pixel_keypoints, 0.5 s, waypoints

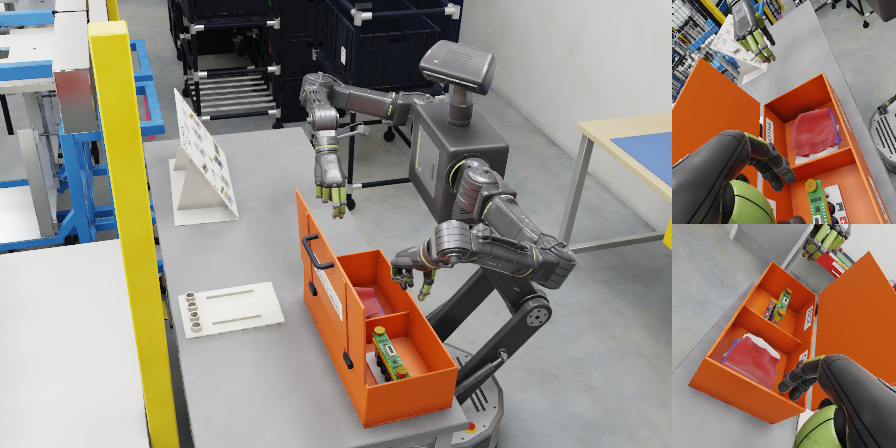R -3 -49 1941, -4 84 55, 19 54 -82, 69, tips 15 5 124, 24 89 125, 7 89 125, -10 40 66, -22 39 60. L 169 140 1603, -3 83 56, 57 47 -67, 31, tips 15 -24 125, 24 -69 125, 6 -70 125, -10 -40 67, -22 -39 59. Base. Camera 1257, 3 -83 -55

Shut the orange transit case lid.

R493389520488434523494464516t500490500i500510500m500510500r500500500l500500500 L582528500585606499568585502t500500500i500500500m500500500r500500500l500500500 B500500500
